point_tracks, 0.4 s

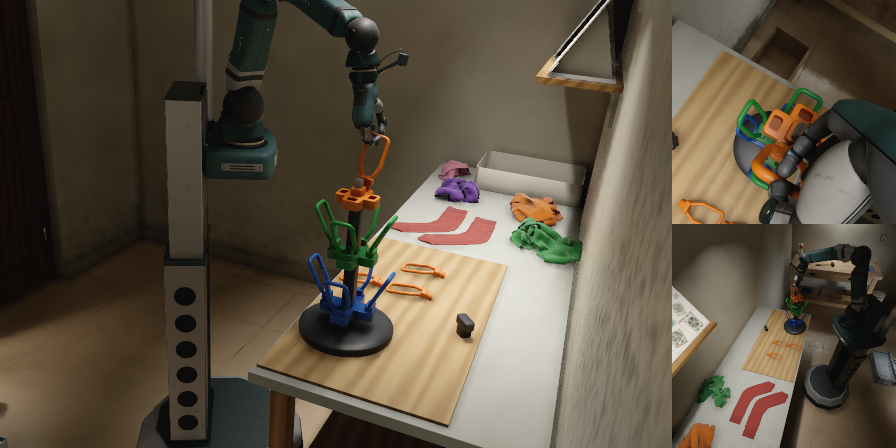R 101 -197 1471, 38 62 69, -42 78 -47, 0, tips 18 34 107, 19 54 108, 7 44 66. Base. Camera 1727, 7 -92 -39
0: (360.1, 99.6, 1.388)
1: (380.0, 135.2, 1.476)
2: (376.7, 141.4, 1.466)
3: (0.018, 0.034, 0.107)
4: (0.019, 0.054, 0.108)
5: (0.007, 0.044, 0.066)
base: (0.000, 0.000, 0.000)

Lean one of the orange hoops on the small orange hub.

0: (360.0, 102.7, 1.391)
1: (379.8, 138.2, 1.479)
2: (376.5, 144.3, 1.469)
3: (0.018, 0.037, 0.106)
4: (0.019, 0.050, 0.105)
